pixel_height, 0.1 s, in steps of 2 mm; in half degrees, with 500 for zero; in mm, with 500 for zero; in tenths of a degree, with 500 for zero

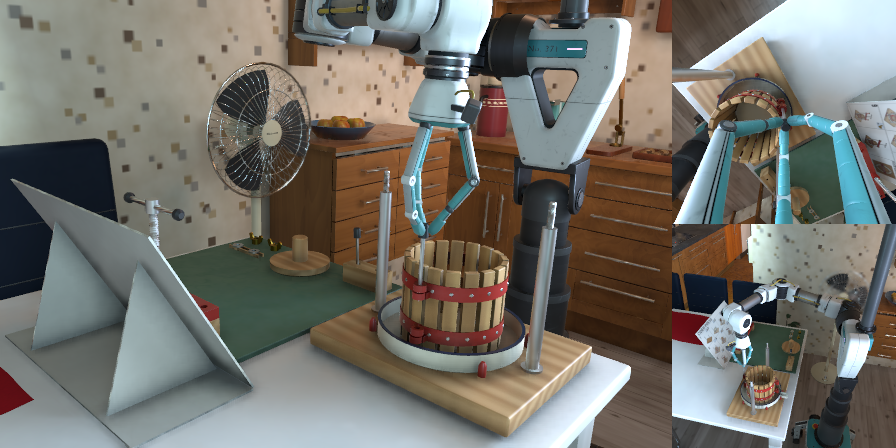R 133 234 810, -6 100 -1, -97 -5 23, 9, tips 0 -8 199, 10 6 199, -11 6 199. Base. Camera 1234, 1 28 96, 100 -2 0

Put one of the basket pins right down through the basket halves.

R424230497500500500491t500509497i485492494m518492492 B500500500
